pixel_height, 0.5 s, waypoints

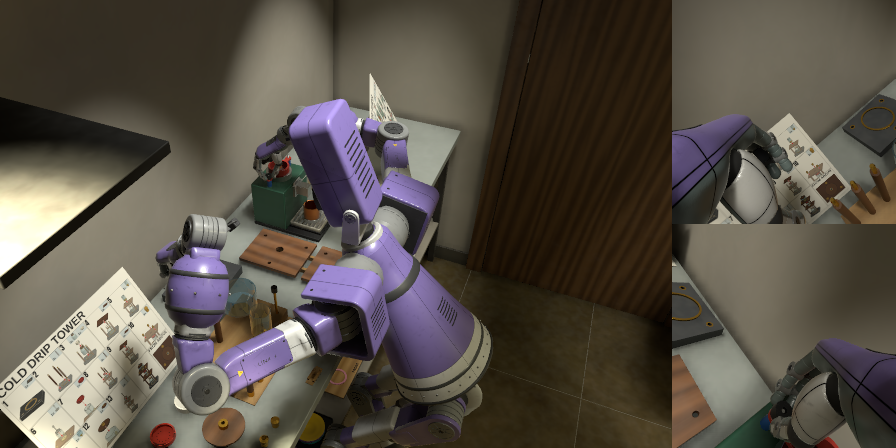R -207 1099 1584, 0 100 0, -100 0 -2, 12, tips 14 35 124, 25 61 125, 6 63 125, -10 42 56. L -326 929 931, 0 100 0, 85 0 -52, 43, tips 15 -18 124, 24 -75 126, 6 -76 125, -10 -40 66. Base. Camera 1313, 0 64 77, 100 -1 0

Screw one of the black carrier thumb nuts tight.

R268174214501534501488t506527489i496487495m499485493r500501499 L184279384500500500499t500499500i500501500r500500500 B499500500
